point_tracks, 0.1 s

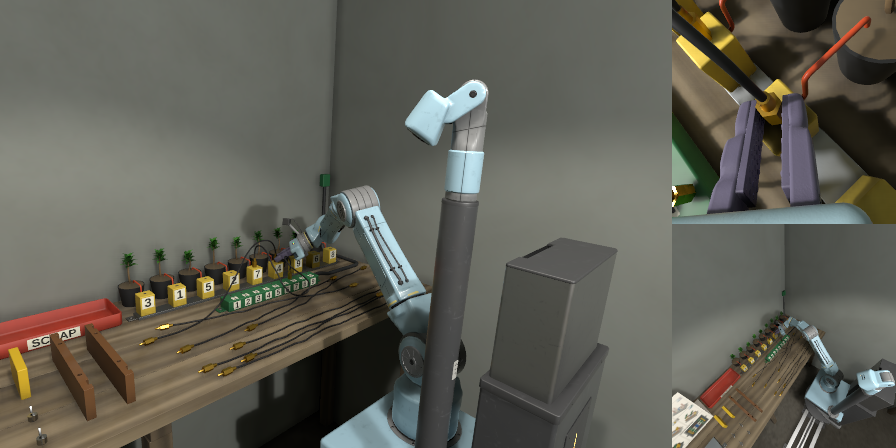R -197 112 1369, -87 49 -3, -17 -24 96, 13. Base. Camera 510, 5 -97 -23
0: (308.0, 238.7, 1.373)
1: (277.3, 257.5, 1.354)
2: (277.0, 254.5, 1.385)
base: (0.000, 0.000, 0.000)

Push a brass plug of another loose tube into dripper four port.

0: (308.0, 238.7, 1.373)
1: (277.3, 258.1, 1.348)
2: (276.9, 254.0, 1.391)
base: (0.000, 0.000, 0.001)
